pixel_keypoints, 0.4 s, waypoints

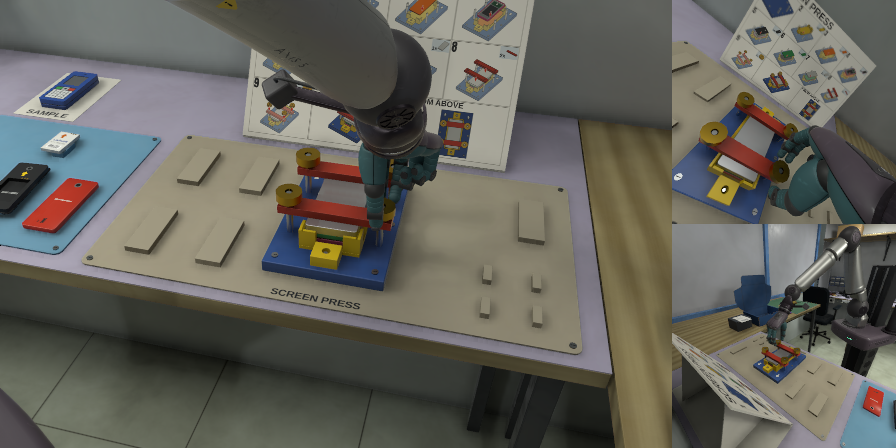R 53 -22 714, -2 79 61, 29 -58 76, 41, tips 15 19 124, 23 75 126, 6 75 125, -10 40 66, -21 40 59. Camera 503, 2 -78 -62

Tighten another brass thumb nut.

R552327499541489502549447498t500500500i500499500m500499500r500500500l500499501
